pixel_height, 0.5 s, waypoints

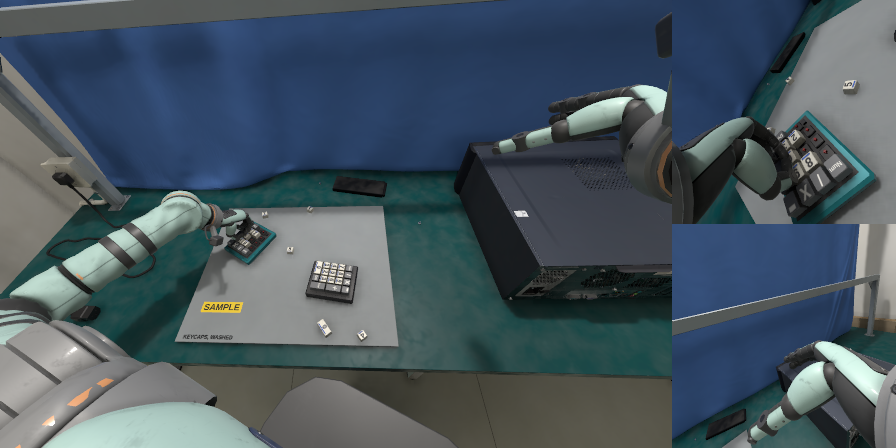R 199 154 248, -45 55 70, 83 -4 56, 81, tips 13 -10 103, 18 89 104, 3 90 105. L -293 553 428, -2 100 -3, -51 -4 -86, 0, tips 14 -32 90, 16 -43 90, 6 -37 62. Base. Camera 595, -5 77 64, 100 6 0

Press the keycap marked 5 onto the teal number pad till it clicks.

R528126440500500500500i500500500m500500500 L241230063499500500500t501494499i501503500m500500498 B500500500
